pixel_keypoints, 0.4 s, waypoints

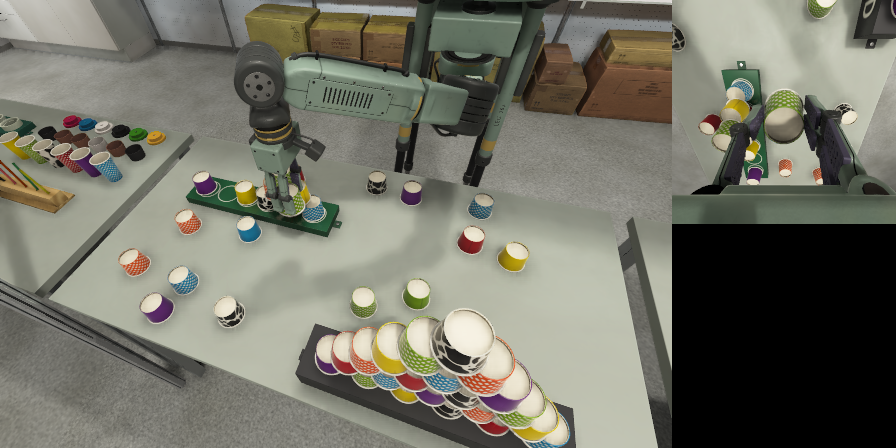R -92 -60 649, 7 62 78, -34 75 -57, 51. Base. Camera 1517, -7 -62 -78

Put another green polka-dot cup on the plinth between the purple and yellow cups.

R442383500460439497447471503 B492484500
